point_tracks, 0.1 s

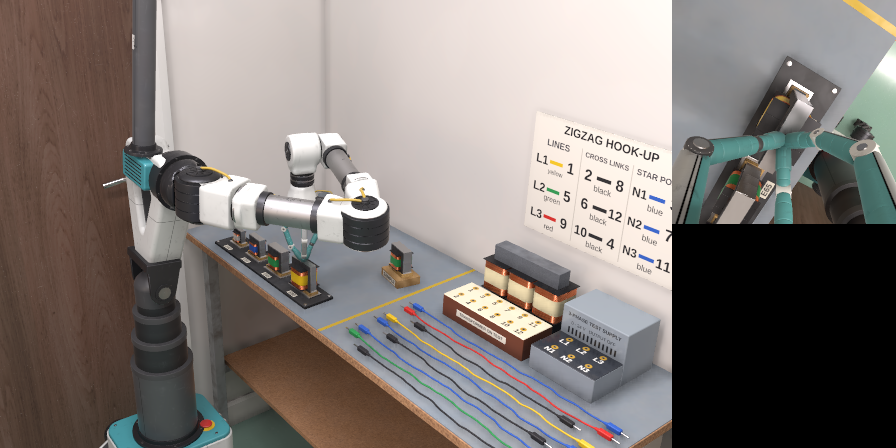R -83 84 2053, 0 91 42, -80 25 -54, 0, tips 0 -5 199, 3 4 199, -6 3 199. Base. Camera 1837, 0 -91 -42
0: (301.9, 213.1, 2.003)
1: (305.8, 254.7, 2.059)
2: (299.4, 256.8, 2.048)
3: (0.000, -0.005, 0.199)
4: (0.003, 0.004, 0.199)
5: (-0.006, 0.003, 0.199)
base: (0.000, 0.000, 0.000)

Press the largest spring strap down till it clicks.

0: (302.1, 218.3, 2.009)
1: (306.6, 259.4, 2.065)
2: (298.9, 262.0, 2.052)
3: (0.000, 0.007, 0.195)
4: (-0.011, -0.005, 0.193)
5: (0.008, -0.004, 0.193)
